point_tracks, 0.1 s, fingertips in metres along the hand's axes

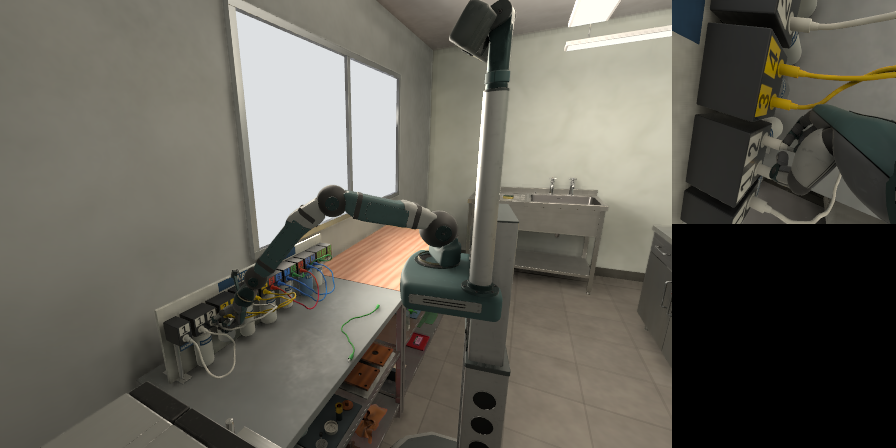R -412 352 1075, -85 49 -20, 27 73 63, 3, tips 17 35 104, 18 62 107, 6 43 68. Base. Camera 768, -4 -97 -25
0: (245.5, 307.5, 1.099)
1: (211.8, 325.0, 1.068)
2: (215.3, 328.5, 1.082)
3 thumb: (0.017, 0.035, 0.104)
4 index: (0.018, 0.062, 0.107)
5 middle: (0.006, 0.043, 0.068)
base: (0.000, 0.000, 0.000)

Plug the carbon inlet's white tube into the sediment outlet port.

0: (246.1, 307.5, 1.101)
1: (211.1, 323.5, 1.065)
2: (216.9, 329.5, 1.089)
3 thumb: (0.017, 0.024, 0.108)
4 index: (0.017, 0.072, 0.107)
5 middle: (0.006, 0.044, 0.077)
